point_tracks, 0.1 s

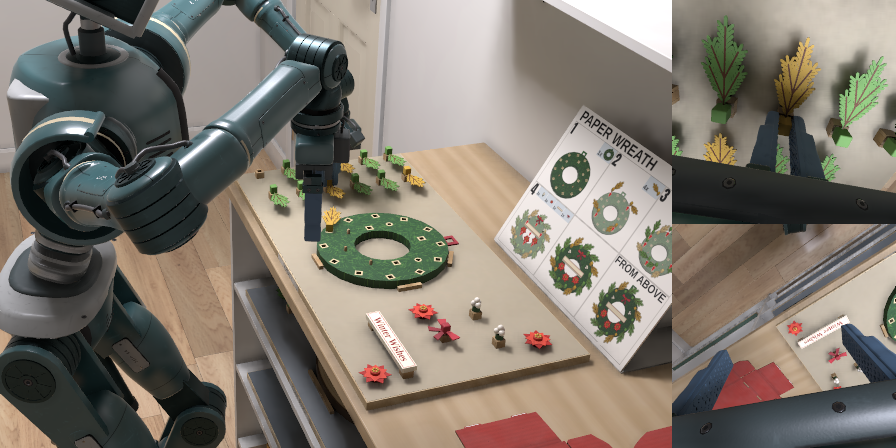R -30 -20 1297, -3 87 50, 0 -50 87, 110. L -15 -91 1957, -5 84 54, -94 14 -31, 13. Base. Camera 1778, 3 -87 -50
0: (314.4, 126.4, 1.237)
1: (311.5, 233.0, 1.241)
2: (313.4, 185.9, 1.353)
10: (330.7, 124.9, 1.892)
11: (320.1, 179.0, 1.952)
12: (335.2, 177.0, 1.962)
base: (0.000, 0.000, 0.000)

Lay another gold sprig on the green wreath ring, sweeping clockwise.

0: (314.4, 126.3, 1.237)
1: (311.5, 232.9, 1.241)
2: (313.4, 185.9, 1.353)
10: (330.8, 123.1, 1.890)
11: (320.2, 177.2, 1.950)
12: (335.2, 175.2, 1.960)
